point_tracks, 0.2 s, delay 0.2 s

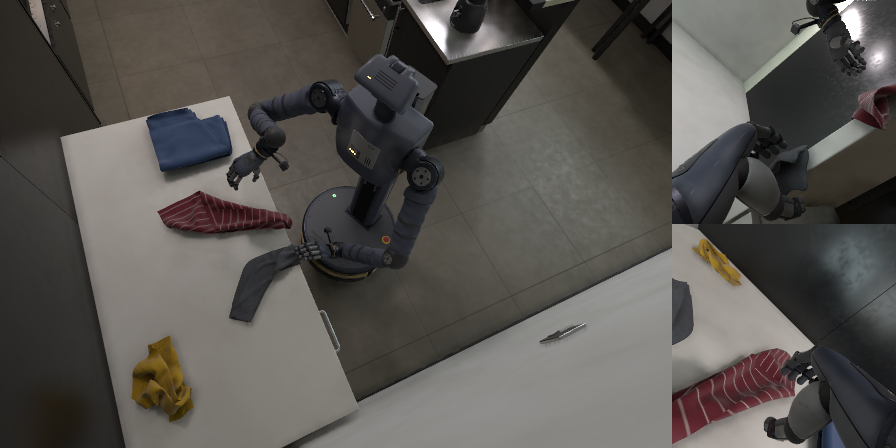R -333 -151 1454, -27 46 85, -79 39 -46, 61, tips 15 9 124, 21 85 126, 4 85 125, -13 86 122, -28 88 109. L -151 120 1570, -92 32 -23, -8 40 91, 69, tips 15 -4 124, 21 -89 125, 4 -89 125, -13 -89 122, -27 -90 109. Base. Camera 2252, 11 -41 -90
0: (246.8, 162.6, 1.352)
1: (254.0, 178.1, 1.472)
2: (234.2, 185.7, 1.435)
3: (0.015, 0.009, 0.124)
4: (0.021, 0.085, 0.126)
5: (0.004, 0.085, 0.125)
6: (-0.013, 0.086, 0.122)
7: (-0.028, 0.088, 0.109)
10: (324.9, 243.1, 1.597)
11: (296.9, 256.9, 1.611)
12: (296.8, 249.4, 1.529)
13: (0.015, -0.004, 0.124)
14: (0.021, -0.089, 0.125)
15: (0.004, -0.089, 0.125)
16: (-0.013, -0.089, 0.122)
17: (-0.027, -0.090, 0.109)
base: (0.000, 0.000, 0.000)

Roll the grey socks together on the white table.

7: (-0.028, 0.087, 0.109)
10: (322.3, 243.5, 1.589)
11: (294.2, 257.1, 1.598)
12: (294.0, 250.4, 1.525)
13: (0.015, -0.012, 0.124)
14: (0.021, -0.084, 0.125)
15: (0.004, -0.086, 0.125)
16: (-0.013, -0.086, 0.122)
17: (-0.028, -0.087, 0.109)
